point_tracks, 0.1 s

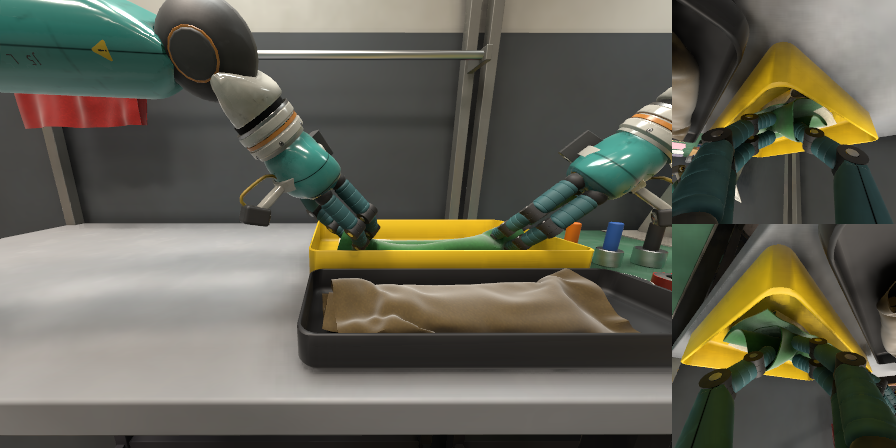R 241 14 328, -52 64 56, -62 17 -77, 17, tips 0 -18 146, 12 16 146, -12 16 146. L 22 14 321, 52 65 56, -61 -18 77, 17, tips 0 18 145, 12 -16 146, -12 -16 146. Base. Head 0 13. Camera 135, 0 -98 -22
0: (611.6, 165.2, 0.261)
1: (510.4, 230.5, 0.343)
2: (508.9, 235.9, 0.314)
3: (0.000, -0.018, 0.146)
4: (0.012, 0.016, 0.146)
5: (-0.012, 0.016, 0.146)
10: (296.9, 163.6, 0.254)
11: (342.4, 230.9, 0.335)
12: (360.4, 236.7, 0.307)
13: (0.000, 0.018, 0.145)
14: (0.012, -0.016, 0.146)
15: (-0.012, -0.016, 0.146)
base: (0.000, 0.000, 0.000)
head: (0.001, 0.219)

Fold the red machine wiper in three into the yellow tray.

0: (613.1, 164.8, 0.261)
1: (511.5, 230.2, 0.342)
2: (510.1, 235.5, 0.315)
3: (0.000, -0.017, 0.146)
10: (295.5, 163.1, 0.254)
11: (341.5, 230.7, 0.335)
12: (359.2, 236.3, 0.307)
13: (0.000, 0.017, 0.145)
14: (0.012, -0.017, 0.147)
head: (0.001, 0.221)
